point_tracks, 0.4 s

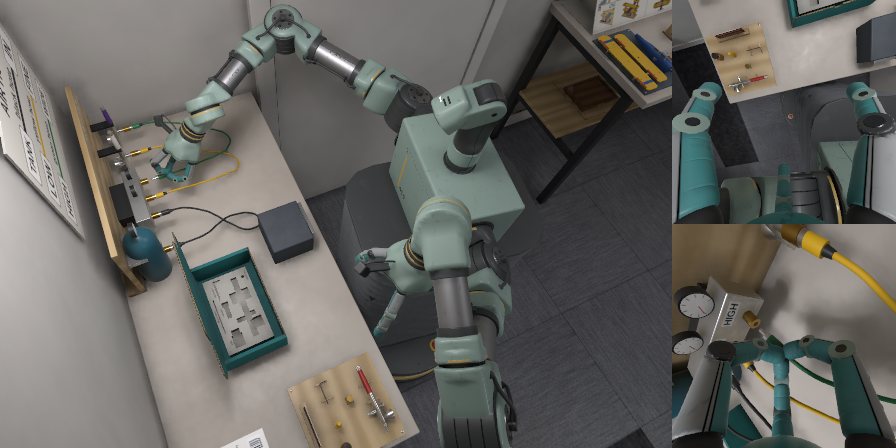R -447 -131 1273, -58 60 55, 68 -2 73, 1, tips 0 -8 129, 9 2 134, -9 2 134. L 101 123 887, -22 50 84, -65 -71 25, 142, tips 0 82 147, 71 -41 147, -71 -41 147. Base. Camera 1166, 6 -47 -88
0: (184.6, 142.3, 1.207)
1: (162.6, 173.5, 1.265)
2: (170.1, 173.9, 1.281)
3: (0.000, -0.008, 0.129)
4: (0.009, 0.002, 0.134)
5: (-0.009, 0.002, 0.134)
10: (412.9, 261.7, 0.787)
11: (360.5, 257.8, 0.908)
12: (420.5, 323.4, 0.867)
13: (0.000, 0.082, 0.147)
14: (0.071, -0.041, 0.147)
15: (-0.071, -0.041, 0.147)
base: (0.000, 0.000, 0.000)

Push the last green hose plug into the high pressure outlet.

0: (180.5, 143.1, 1.202)
1: (159.8, 174.1, 1.264)
2: (167.1, 174.5, 1.278)
3: (0.000, -0.002, 0.126)
4: (-0.008, -0.005, 0.120)
5: (0.008, -0.005, 0.119)
10: (412.9, 261.5, 0.787)
11: (360.5, 257.6, 0.908)
12: (420.5, 323.2, 0.867)
